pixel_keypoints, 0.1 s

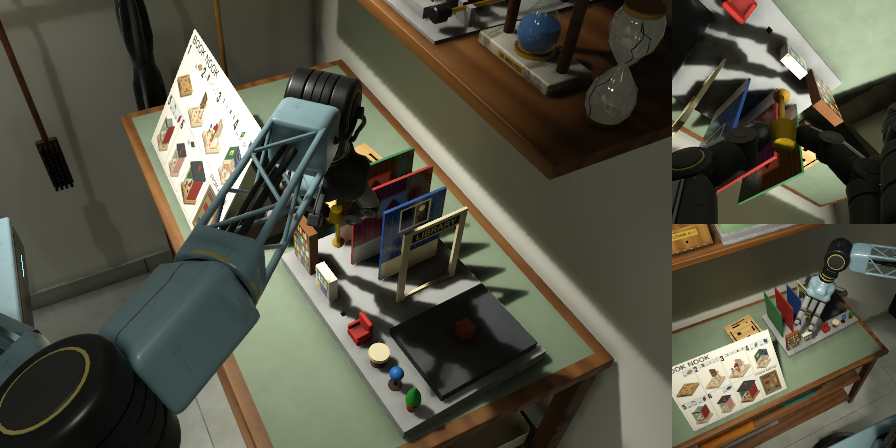R 1 -21 1042, 6 46 88, -96 -23 18, 21, tips 0 -24 176, 30 102 174, 0 20 178, -30 98 176. Base. Camera 973, 0 -70 -71

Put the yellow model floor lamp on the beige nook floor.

R489372493503433498489428495t500509497i500506496m500487496r500500500 B500500500
